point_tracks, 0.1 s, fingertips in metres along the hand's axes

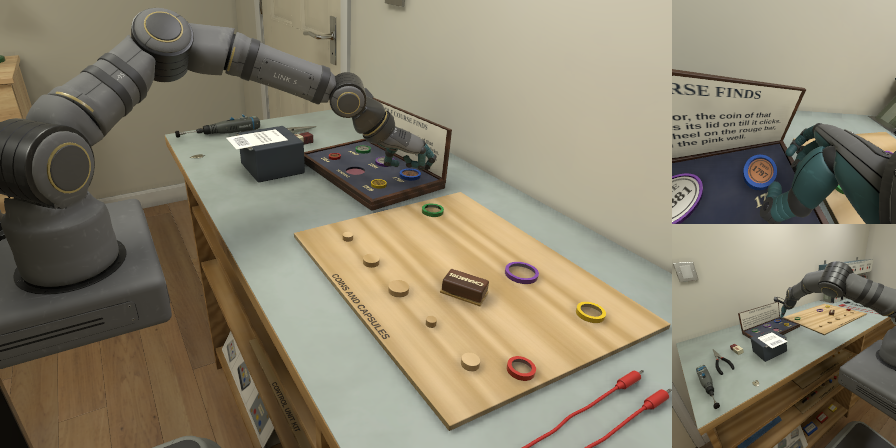R 148 -113 1015, 13 58 80, 96 14 -26, 25, tips 13 14 90, 13 65 92, 5 37 62. Base. Camera 456, 0 -87 -50
0: (407.5, 123.2, 0.919)
1: (397.2, 166.0, 1.021)
2: (419.1, 168.5, 1.009)
3 thumb: (0.013, 0.014, 0.090)
4 index: (0.013, 0.065, 0.092)
5 middle: (0.005, 0.037, 0.062)
base: (0.000, 0.000, 0.000)

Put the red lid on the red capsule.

0: (408.0, 123.7, 0.914)
1: (398.1, 166.8, 1.015)
2: (419.3, 169.3, 1.004)
4 index: (0.013, 0.064, 0.092)
5 middle: (0.005, 0.037, 0.063)
